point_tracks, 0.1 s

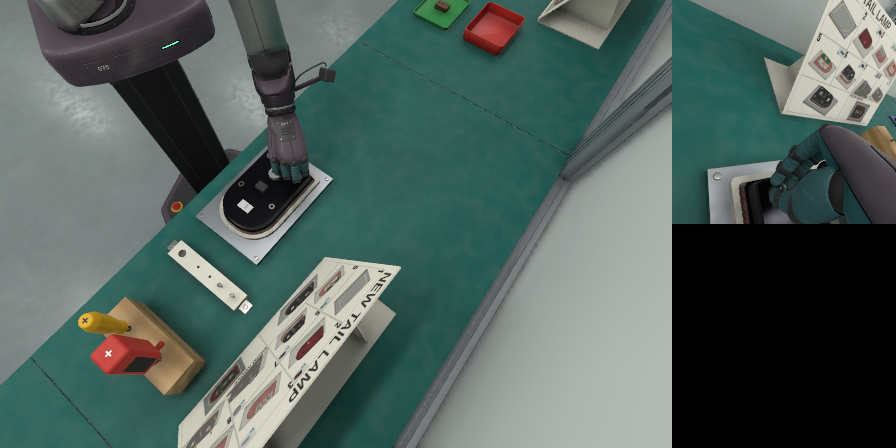R -79 -119 783, 1 43 90, 22 88 -42, 2, tips 15 38 124, 21 53 125, 3 57 125, -12 49 122, -28 51 109. Base. Camera 753, 0 -39 -92
0: (292.9, 133.5, 0.675)
1: (298.4, 165.3, 0.788)
2: (300.2, 173.4, 0.779)
3: (0.015, 0.038, 0.124)
4: (0.021, 0.053, 0.125)
5: (0.003, 0.057, 0.125)
6: (-0.012, 0.049, 0.122)
7: (-0.028, 0.051, 0.109)
base: (0.000, 0.000, 0.000)

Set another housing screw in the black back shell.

0: (293.5, 136.0, 0.684)
1: (299.0, 167.5, 0.796)
2: (300.6, 174.8, 0.787)
3: (0.014, 0.040, 0.124)
4: (0.021, 0.054, 0.125)
5: (0.004, 0.056, 0.124)
